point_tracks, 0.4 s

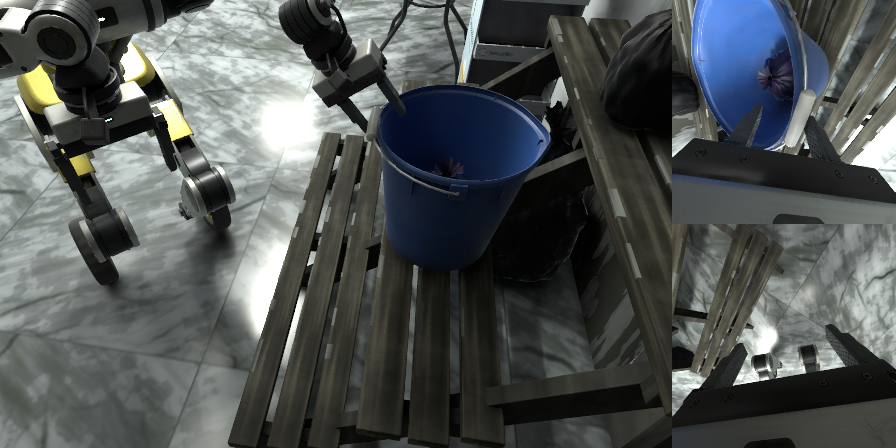R -288 -65 650, 0 68 73, -82 43 -39, 110. L 78 -183 799, 59 56 58, -80 30 52, 59. Camera 942, 0 -68 -73
0: (94.3, 100.8, 0.562)
1: (171.9, 158.9, 0.675)
2: (79.0, 195.2, 0.624)
10: (339.7, 61.9, 0.729)
11: (361.3, 125.0, 0.820)
12: (400.9, 105.4, 0.779)

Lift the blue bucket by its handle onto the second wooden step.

0: (94.3, 101.0, 0.562)
1: (171.8, 159.1, 0.675)
2: (78.9, 195.3, 0.624)
10: (311.3, 46.5, 0.718)
11: (328.3, 116.2, 0.817)
12: (383.6, 87.4, 0.759)
